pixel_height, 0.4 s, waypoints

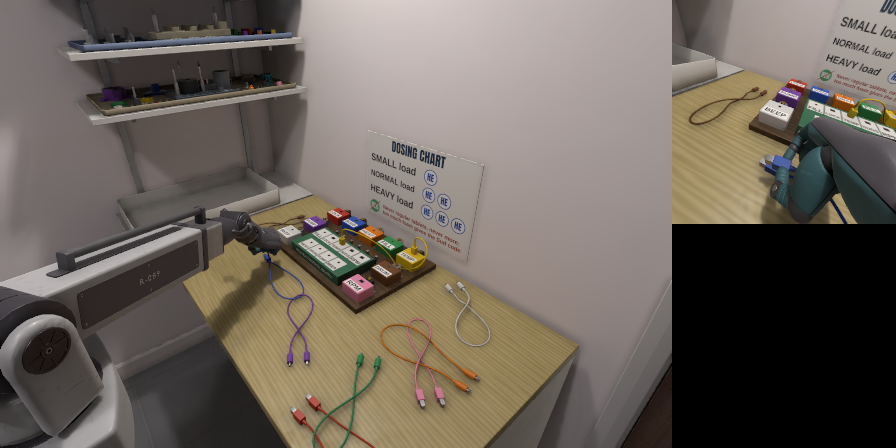R -245 641 972, -26 91 32, 79 2 61, 0, tips 18 36 105, 19 59 103, 7 33 70, -8 29 64, -17 31 56. Base. Camera 693, -1 49 87, 100 3 0

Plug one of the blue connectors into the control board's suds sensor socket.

R281243079470503479500t505530472i508472471m500500501r500500499l501500501
